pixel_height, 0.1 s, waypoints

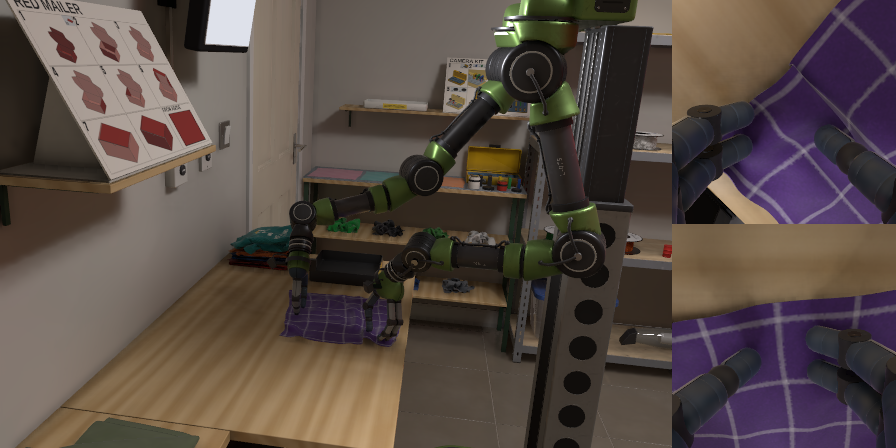R -74 652 1535, 0 100 0, 6 0 100, 27, tips 0 -23 146, 12 22 147, -12 21 147. L 130 650 1394, -19 98 -11, -59 -3 81, 37, tips 0 28 146, 12 -27 147, -12 -27 147. Base. Camera 678, 1 27 96, 100 -4 0

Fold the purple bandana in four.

R297306020500500500499t500500501i500500500m500500500 L376330025500499500501t500500500i500500500m500501499 B500500500
